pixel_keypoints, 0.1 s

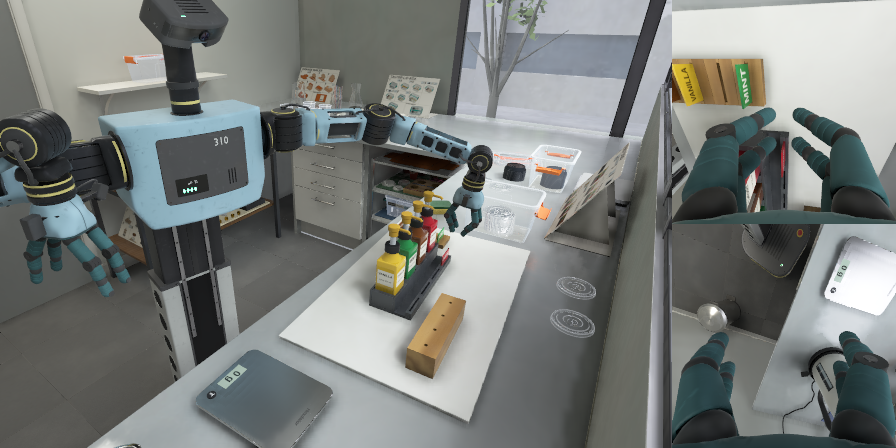R -403 81 648, 0 89 45, 97 12 -23, 112, tips 19 -66 131, 19 66 131, -19 66 131, -19 -66 131. L 376 11 1247, -11 86 49, 84 34 -41, 17, tips 19 17 132, 19 -16 131, -19 -17 131, -19 17 131. Base. Camera 667, 0 -89 -45

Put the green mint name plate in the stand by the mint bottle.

R222470503211565502280583502i500500500m500500500r500500500 L615440544616495537601490540i500500500m500500500r500500500 B500500500
